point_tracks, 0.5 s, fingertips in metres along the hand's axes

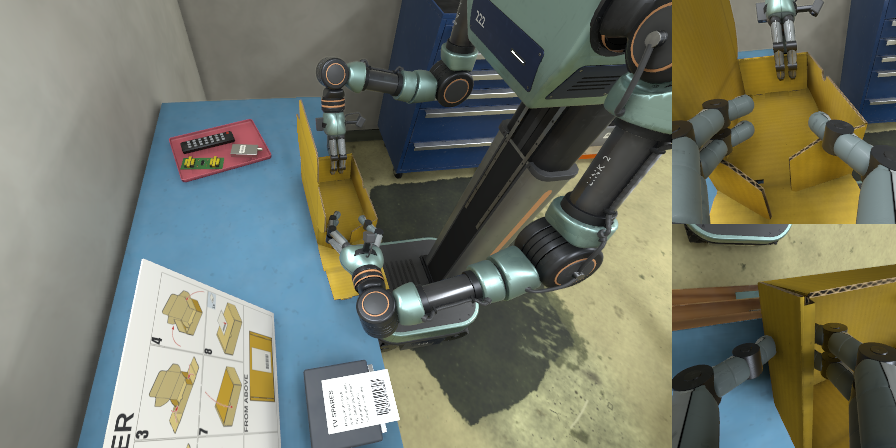R -3 -159 891, 3 87 49, 22 47 -85, 15, tips 0 -14 143, 12 18 146, -12 19 146. L 33 -7 732, -17 -71 69, 97 0 24, 44, tips 0 29 144, 12 -32 147, -12 -32 147. Base. Camera 662, 6 -59 -81
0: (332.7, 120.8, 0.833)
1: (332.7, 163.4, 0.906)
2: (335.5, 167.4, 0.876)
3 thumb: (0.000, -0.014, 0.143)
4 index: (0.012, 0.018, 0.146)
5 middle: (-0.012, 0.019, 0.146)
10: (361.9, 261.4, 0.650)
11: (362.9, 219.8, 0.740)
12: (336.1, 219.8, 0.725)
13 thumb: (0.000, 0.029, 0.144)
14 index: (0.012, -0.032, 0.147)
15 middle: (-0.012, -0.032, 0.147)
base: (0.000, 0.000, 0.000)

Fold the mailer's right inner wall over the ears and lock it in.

0: (332.1, 123.7, 0.843)
1: (333.0, 166.2, 0.912)
2: (334.6, 168.6, 0.894)
3 thumb: (0.000, 0.009, 0.130)
4 index: (0.012, -0.006, 0.136)
5 middle: (-0.012, -0.005, 0.136)
10: (362.1, 262.4, 0.654)
11: (363.9, 221.1, 0.745)
12: (335.4, 221.0, 0.728)
13 thumb: (0.000, 0.033, 0.145)
14 index: (0.012, -0.031, 0.147)
